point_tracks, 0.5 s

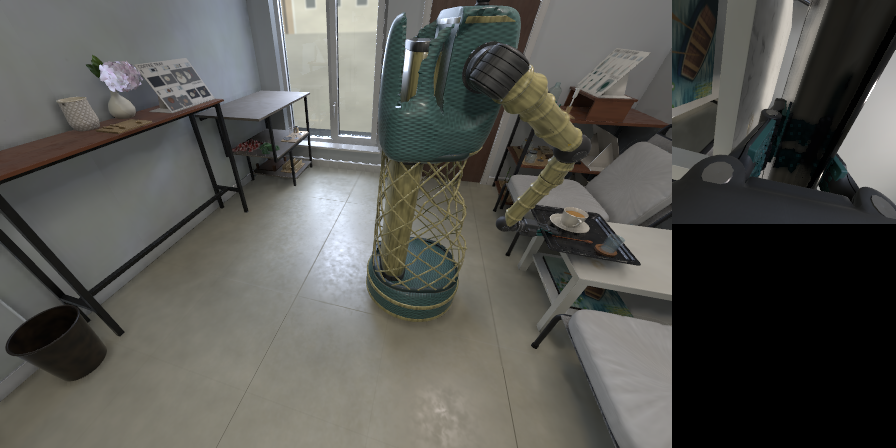R 1138 43 1381, 95 19 -23, 1 -79 -61, 7. Base. Camera 1409, -3 -80 -60
0: (526.7, 226.7, 1.408)
1: (551.0, 233.2, 1.389)
2: (553.7, 229.1, 1.372)
base: (0.000, 0.000, 0.000)

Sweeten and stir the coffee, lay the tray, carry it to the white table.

0: (527.6, 230.5, 1.418)
1: (552.9, 235.3, 1.393)
2: (554.6, 232.4, 1.381)
